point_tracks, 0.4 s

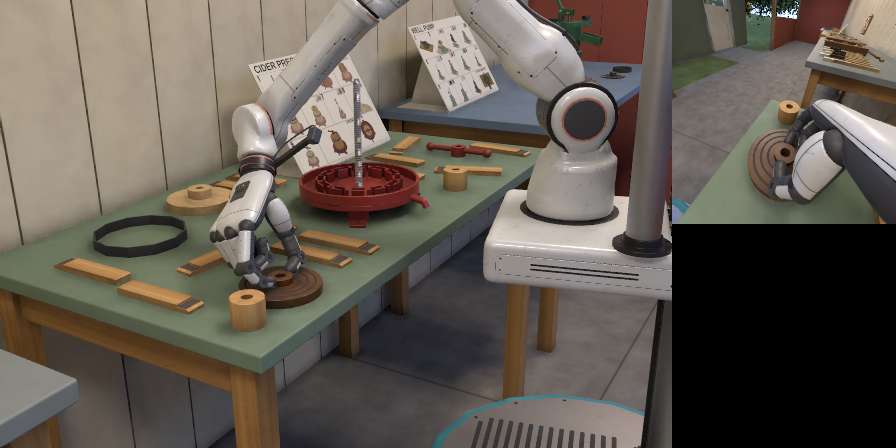R -88 97 1281, 39 92 7, -52 28 -80, 19, tips 25 38 154, 24 95 156, 9 61 96, -14 58 85, -30 57 77. Base. Camera 1302, -3 -94 -34
0: (252.0, 214.9, 1.273)
1: (288.0, 278.3, 1.297)
2: (274.3, 286.5, 1.266)
3: (0.025, 0.038, 0.154)
4: (0.024, 0.095, 0.156)
5: (0.009, 0.061, 0.096)
6: (-0.014, 0.058, 0.085)
7: (-0.030, 0.057, 0.077)
base: (0.000, 0.000, 0.000)

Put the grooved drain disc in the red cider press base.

0: (252.3, 202.1, 1.272)
1: (285.8, 267.3, 1.289)
2: (277.2, 272.2, 1.270)
3: (0.025, 0.045, 0.153)
4: (0.025, 0.087, 0.154)
5: (0.009, 0.062, 0.090)
6: (-0.015, 0.059, 0.081)
7: (-0.030, 0.059, 0.073)
